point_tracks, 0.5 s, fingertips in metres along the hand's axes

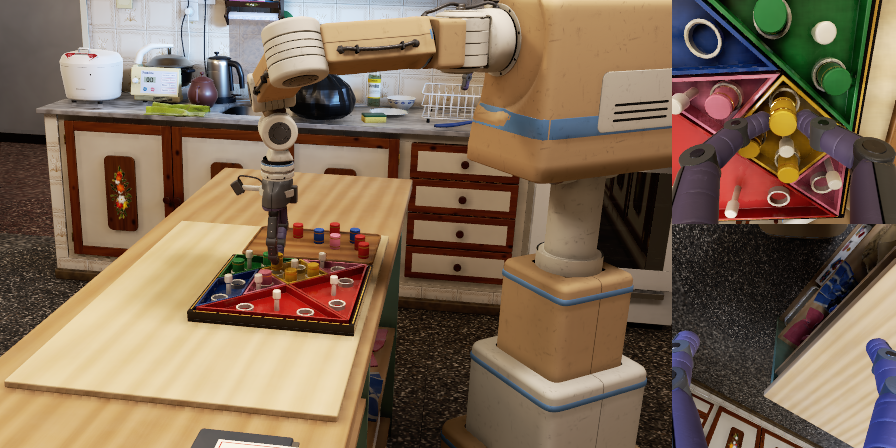R 357 -325 1856, -2 95 31, -89 12 -45, 126, tips 0 -74 146, 0 74 147. L -109 56 1505, -3 95 31, 16 -30 94, 16, tips 0 16 146, 0 -17 146. Base. Camera 1430, 3 -95 -31
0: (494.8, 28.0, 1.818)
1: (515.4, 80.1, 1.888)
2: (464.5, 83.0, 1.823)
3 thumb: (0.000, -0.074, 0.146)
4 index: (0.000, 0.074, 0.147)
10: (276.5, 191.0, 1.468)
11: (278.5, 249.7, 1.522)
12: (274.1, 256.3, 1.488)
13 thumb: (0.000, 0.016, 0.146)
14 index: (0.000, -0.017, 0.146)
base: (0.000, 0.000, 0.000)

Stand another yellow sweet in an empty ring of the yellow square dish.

0: (494.7, 28.1, 1.818)
1: (515.4, 80.2, 1.888)
2: (464.4, 83.1, 1.823)
10: (275.4, 198.1, 1.473)
11: (276.6, 257.6, 1.521)
12: (273.9, 261.6, 1.501)
13 thumb: (0.000, 0.007, 0.143)
14 index: (0.000, -0.003, 0.142)
